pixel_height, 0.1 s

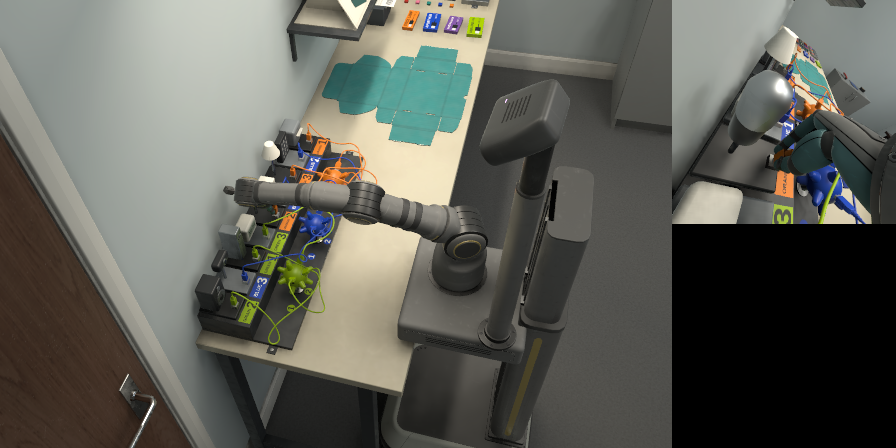R -268 1376 1217, -13 99 8, 59 1 81, 0, tips 4 30 104, 13 47 106, 5 38 52. Base. Camera 1491, -5 77 64, 100 7 0

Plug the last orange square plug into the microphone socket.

R273209104500497500500t511526490i505475488m500499501 B500500500
